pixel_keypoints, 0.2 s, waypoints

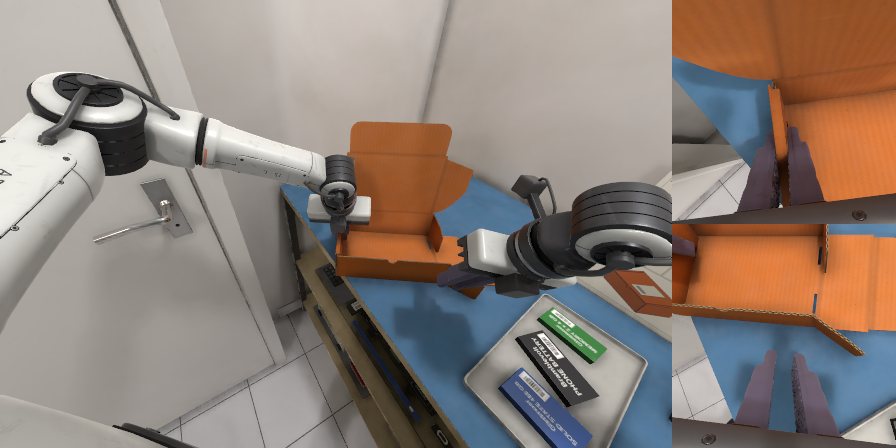R 213 106 453, -17 41 90, 97 23 7, 18. L 14 28 649, 4 41 91, 100 6 -7, 9. Base. Camera 1333, 0 -75 -67

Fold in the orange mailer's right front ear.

R712578464642604466662610463 L503485503507515504500515502 B500500500
